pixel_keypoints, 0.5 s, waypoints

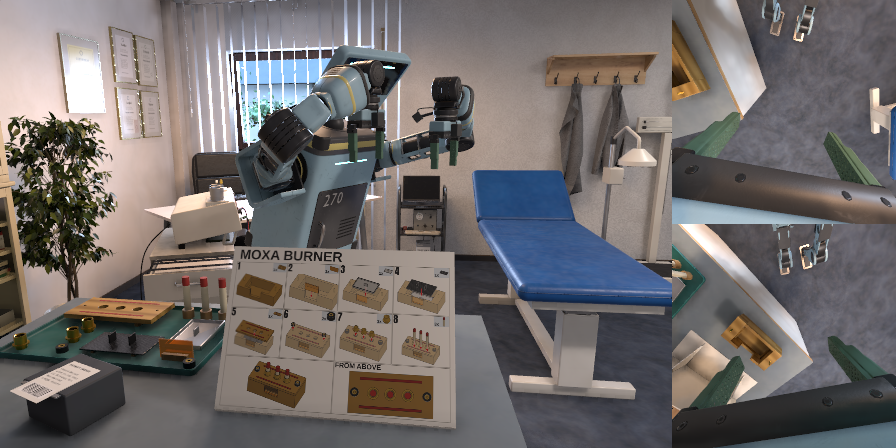R 82 -181 1314, 1 98 21, 62 -18 77, 110. L 315 -177 1438, 1 98 21, 62 -17 77, 110. Base. Camera 512, -1 -98 -21

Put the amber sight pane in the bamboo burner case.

R517334481499407486534402477 L608346500 B500500499
